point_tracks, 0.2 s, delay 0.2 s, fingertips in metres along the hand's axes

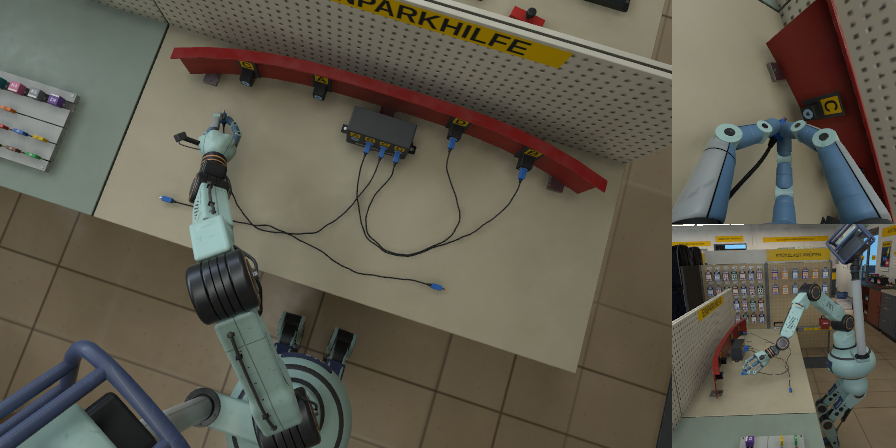R -297 -275 1161, -3 -80 60, 86 -32 -39, 4, tips 0 -13 145, 2 1 144, -12 7 145. Base. Camera 1193, 0 -13 -99
0: (215.6, 150.2, 1.089)
1: (218.2, 119.8, 1.166)
2: (225.1, 116.1, 1.156)
3 thumb: (0.000, -0.013, 0.145)
4 index: (0.002, 0.001, 0.144)
5 middle: (-0.012, 0.007, 0.145)
base: (0.000, 0.000, 0.000)

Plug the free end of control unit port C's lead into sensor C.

0: (215.7, 135.1, 1.111)
1: (228.7, 104.8, 1.184)
2: (237.2, 103.2, 1.171)
3 thumb: (-0.001, 0.006, 0.133)
4 index: (-0.010, -0.006, 0.136)
5 middle: (0.011, -0.013, 0.125)
